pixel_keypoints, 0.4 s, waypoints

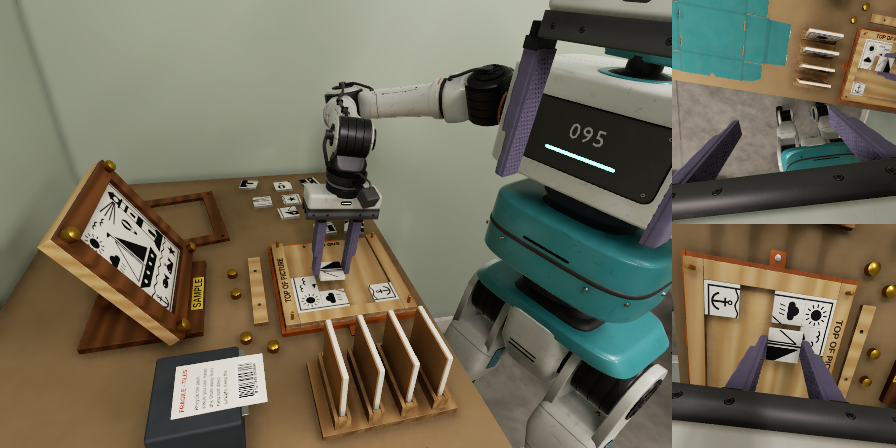R -10 81 759, -14 85 51, -96 1 -28, 47. L 212 -29 353, -5 84 53, -52 -48 71, 128. Base. Camera 1391, 5 -84 -53

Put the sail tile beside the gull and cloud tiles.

R502498518508574515478576518 L795232501 B500500500
